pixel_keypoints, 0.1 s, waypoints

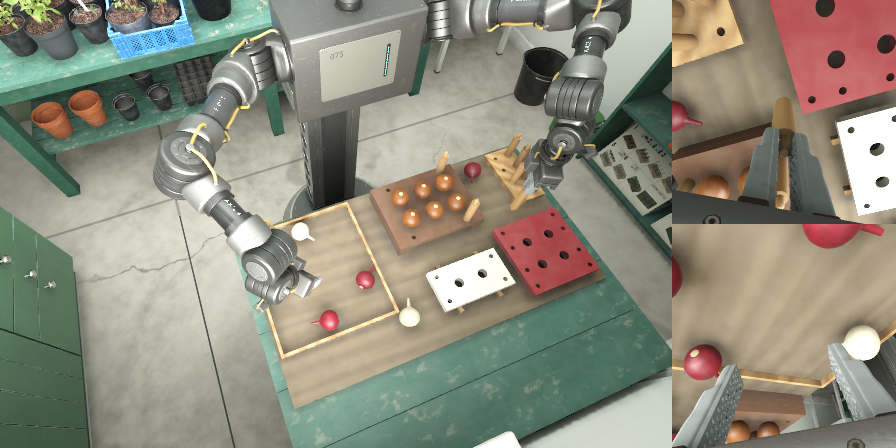R -79 121 999, 25 3 97, -86 -44 24, 68. L 491 -95 1022, 0 47 88, -15 87 -46, 10. Base. Camera 1068, 0 -48 -88

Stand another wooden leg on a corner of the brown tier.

R449577500483583500453559500 L690422478670469482669460478
